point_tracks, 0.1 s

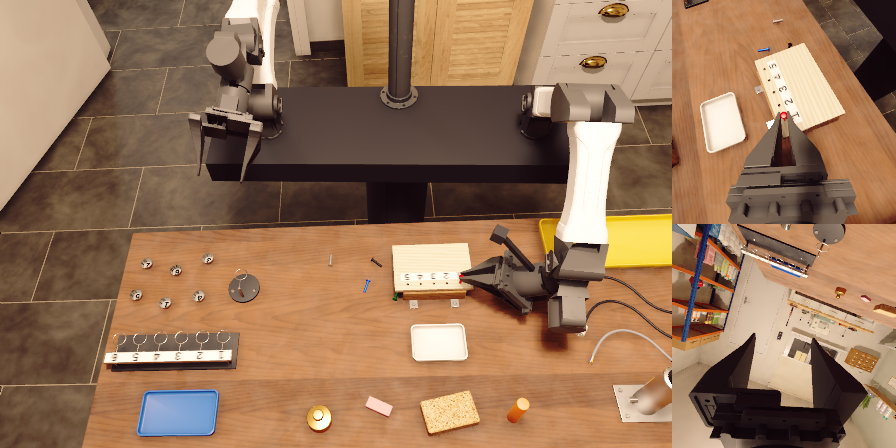R -211 -93 1022, -13 96 -25, 98 17 12, 75. L 243 98 1041, -65 21 73, 30 -81 50, 9. Camera 1008, -7 -55 -83
0: (231.6, 112.6, 1.051)
1: (193.8, 167.5, 1.016)
2: (245.7, 176.7, 1.028)
10: (522.7, 265.4, 0.953)
11: (466.5, 268.8, 1.048)
12: (463.6, 281.8, 1.034)

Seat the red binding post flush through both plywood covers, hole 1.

0: (231.5, 112.5, 1.051)
1: (193.8, 167.5, 1.016)
2: (245.7, 176.7, 1.028)
10: (522.6, 265.7, 0.953)
11: (466.2, 271.0, 1.046)
12: (464.2, 280.2, 1.036)
